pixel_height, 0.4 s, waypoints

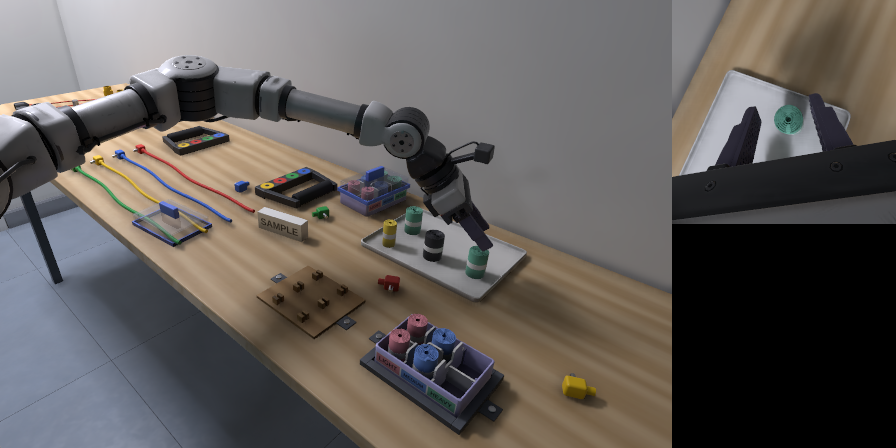R 257 409 665, 64 76 -12, -19 0 -98, 50. Base. Camera 499, 1 51 86, 100 -1 0

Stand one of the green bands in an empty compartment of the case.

R479244067500500500500 B500500500
